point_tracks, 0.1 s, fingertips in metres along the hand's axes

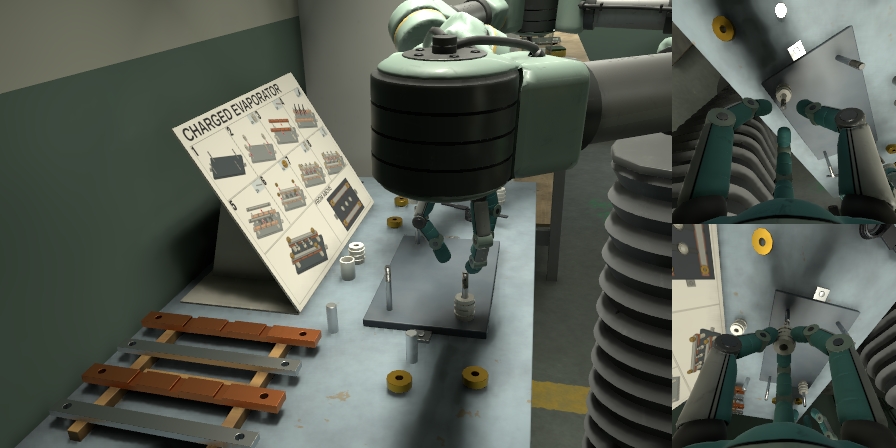R 126 -58 947, 2 93 37, 83 19 -53, 18, tips 0 -16 146, 15 8 146, -15 9 146. L 160 36 737, 8 92 39, -94 -6 33, 34, tips 0 25 147, 21 -12 146, -22 -12 146. Base. Camera 1289, -8 -92 -39
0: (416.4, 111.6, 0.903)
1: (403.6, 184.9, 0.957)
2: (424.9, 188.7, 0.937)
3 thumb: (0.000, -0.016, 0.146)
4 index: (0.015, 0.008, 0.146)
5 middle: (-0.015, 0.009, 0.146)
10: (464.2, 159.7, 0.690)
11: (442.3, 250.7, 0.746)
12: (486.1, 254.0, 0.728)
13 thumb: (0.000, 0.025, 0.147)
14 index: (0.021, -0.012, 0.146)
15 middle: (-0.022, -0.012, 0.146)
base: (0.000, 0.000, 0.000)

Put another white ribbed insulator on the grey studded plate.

0: (417.2, 114.9, 0.901)
1: (408.1, 187.9, 0.955)
2: (421.1, 190.6, 0.943)
3 thumb: (0.000, -0.004, 0.140)
4 index: (0.000, 0.000, 0.137)
5 middle: (-0.001, 0.001, 0.138)
10: (464.2, 159.7, 0.690)
11: (442.4, 250.8, 0.746)
12: (486.0, 254.0, 0.728)
15 middle: (-0.022, -0.013, 0.146)
